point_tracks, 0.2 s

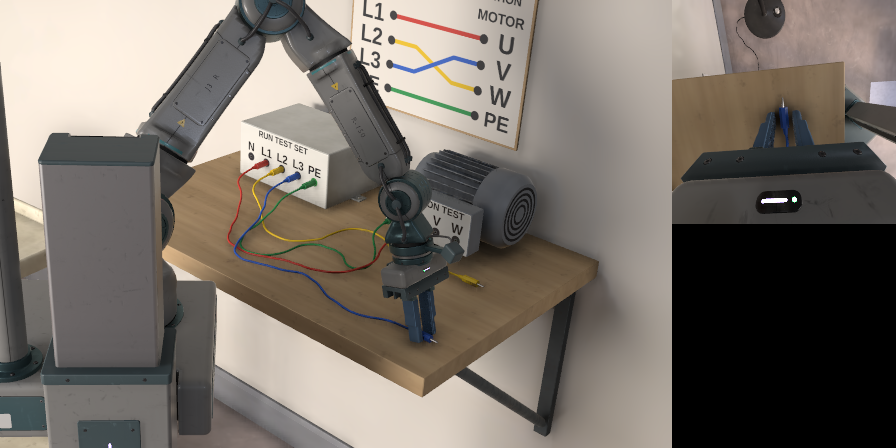R 138 170 1604, 14 95 27, -67 29 -68, 24. Base. Camera 863, 5 -90 -44
0: (412.2, 258.5, 1.571)
1: (429.6, 324.4, 1.619)
2: (412.8, 334.5, 1.589)
base: (0.000, 0.000, 0.000)

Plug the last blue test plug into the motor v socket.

0: (412.3, 260.1, 1.573)
1: (425.3, 328.5, 1.613)
2: (417.0, 333.5, 1.598)
